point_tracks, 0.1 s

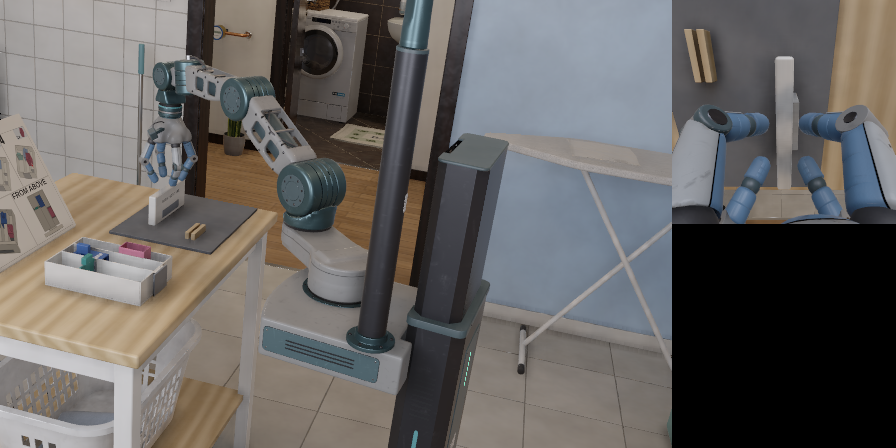R -435 -126 2049, -11 93 36, -51 -36 78, 50, tips 0 -34 157, 35 0 157, 0 35 157, -35 0 157. Base. Camera 797, 11 -92 -36
0: (168.6, 129.7, 2.006)
1: (171.9, 178.9, 2.022)
2: (162.4, 170.3, 2.076)
3: (0.000, -0.034, 0.157)
4: (0.035, 0.000, 0.157)
5: (0.000, 0.035, 0.157)
6: (-0.035, 0.000, 0.157)
base: (0.000, 0.000, 0.000)

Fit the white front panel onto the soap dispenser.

0: (168.2, 130.4, 2.006)
1: (171.4, 179.6, 2.023)
2: (162.1, 170.9, 2.077)
4: (0.035, 0.000, 0.158)
